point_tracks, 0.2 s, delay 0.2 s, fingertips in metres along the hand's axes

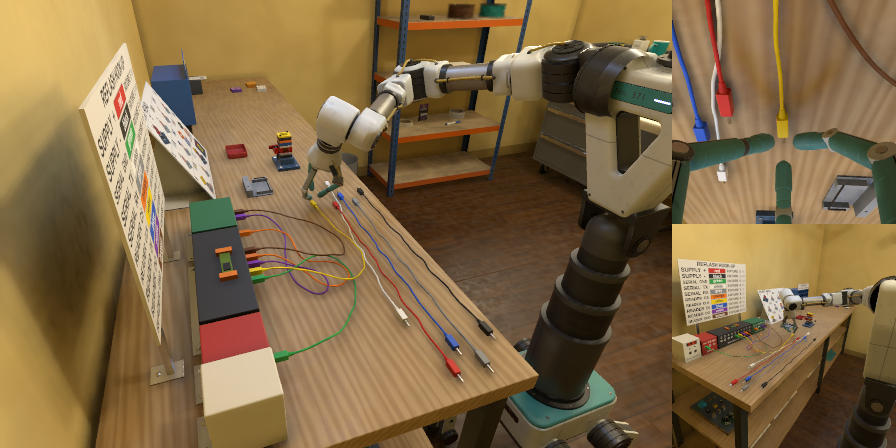R -61 -87 1131, -22 49 84, -97 -24 -11, 20, tips 0 -17 199, 14 8 199, -14 8 199. Base. Camera 567, 0 -85 -53
0: (321.1, 165.4, 1.030)
1: (320.0, 193.5, 1.133)
2: (306.0, 190.0, 1.128)
3 thumb: (0.000, -0.017, 0.199)
4 index: (0.014, 0.008, 0.199)
5 middle: (-0.014, 0.008, 0.199)
base: (0.000, 0.000, 0.000)

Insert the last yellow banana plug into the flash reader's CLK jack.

0: (321.2, 167.4, 1.035)
1: (320.2, 195.2, 1.138)
2: (306.2, 191.7, 1.134)
